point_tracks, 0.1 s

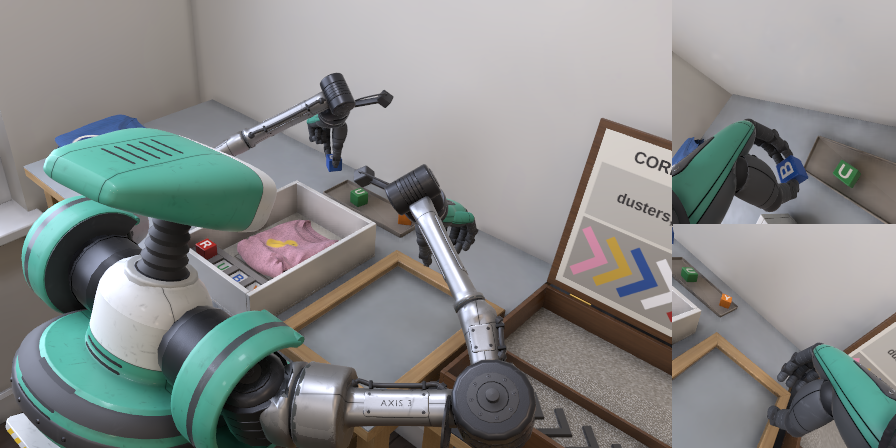R 169 46 1207, 4 79 62, 61 -51 61, 34, tips 15 22 125, 21 71 125, 4 71 125, -13 71 121, -28 74 109. L -5 -149 1566, -1 83 56, 20 55 -81, 25, tips 15 -26 124, 23 -66 125, 6 -66 126, -10 -42 56, -22 -42 51. Base. Camera 873, 2 -83 -56
0: (438.2, 192.5, 1.133)
1: (426.2, 258.4, 1.190)
2: (442.7, 241.7, 1.223)
3: (0.015, 0.022, 0.125)
4: (0.021, 0.071, 0.125)
5: (0.004, 0.071, 0.125)
6: (-0.013, 0.071, 0.121)
7: (-0.028, 0.074, 0.109)
10: (333.4, 105.4, 1.498)
11: (334.9, 160.5, 1.548)
12: (331.0, 150.7, 1.584)
13: (0.015, -0.026, 0.124)
14: (0.023, -0.066, 0.125)
15: (0.006, -0.066, 0.126)
16: (-0.010, -0.042, 0.056)
17: (-0.022, -0.042, 0.051)
base: (0.000, 0.000, 0.000)

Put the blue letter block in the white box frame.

0: (438.1, 192.4, 1.132)
1: (426.1, 258.3, 1.190)
2: (442.6, 241.6, 1.223)
3: (0.015, 0.023, 0.125)
5: (0.004, 0.072, 0.126)
6: (-0.012, 0.072, 0.122)
10: (329.4, 104.3, 1.480)
11: (329.6, 158.7, 1.534)
12: (328.5, 152.0, 1.560)
13: (0.017, -0.040, 0.121)
14: (0.023, -0.059, 0.124)
15: (0.006, -0.059, 0.123)
16: (-0.011, -0.042, 0.057)
17: (-0.021, -0.041, 0.051)
